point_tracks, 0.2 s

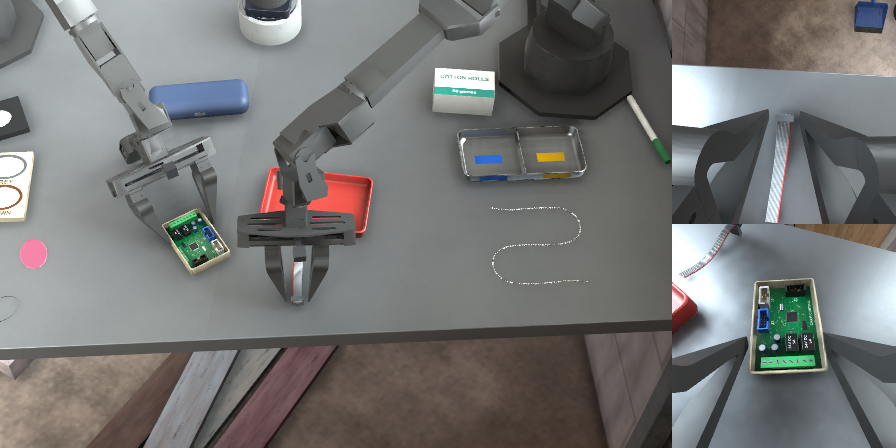R -205 2 1520, 37 90 23, -84 43 -33, 66. L -51 88 1443, 0 87 49, -100 2 -4, 28. Camera 1232, 1 -60 -80
0: (152.0, 145.3, 1.492)
1: (214.4, 211.6, 1.534)
2: (159.4, 238.2, 1.506)
10: (295.0, 209.8, 1.385)
11: (278.1, 290.5, 1.442)
12: (314.5, 289.6, 1.444)

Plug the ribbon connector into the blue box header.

0: (152.0, 145.2, 1.492)
1: (214.4, 211.5, 1.534)
2: (159.4, 238.1, 1.505)
10: (294.8, 212.1, 1.387)
11: (278.5, 292.4, 1.445)
12: (314.9, 291.4, 1.447)
